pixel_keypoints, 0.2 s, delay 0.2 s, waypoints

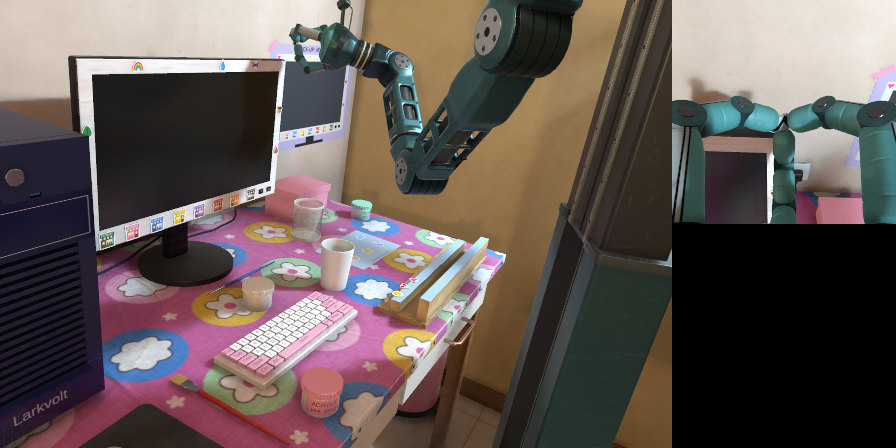R -92 -418 1166, -84 -30 46, 41 19 89, 10, tips 0 -14 136, 11 6 136, -12 7 137. Base. Camera 548, 11 -93 -36

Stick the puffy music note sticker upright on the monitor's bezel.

R503234498457220503461227495t500501500i499500500m503499498 B501500500
